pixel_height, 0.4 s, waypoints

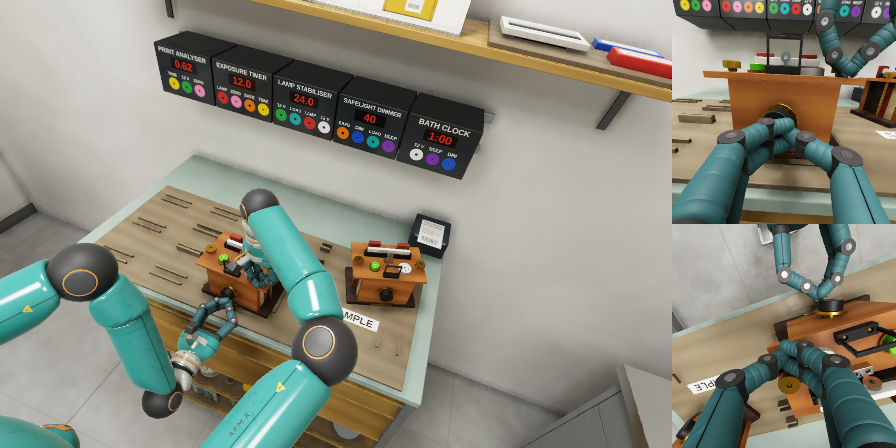R -87 677 505, 0 100 1, -82 -1 58, 0, tips 0 -3 144, 12 3 146, -12 5 146. L -173 752 486, 30 0 95, 95 1 -30, 0, tips 0 7 141, 12 2 140, -12 2 141. Base. Camera 823, 9 68 73, 99 -13 0

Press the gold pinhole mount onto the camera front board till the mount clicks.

R261283135499500500500t500506498i500494498m500496498 L225299071500499500500t500486492i500504498m500504498 B500500500
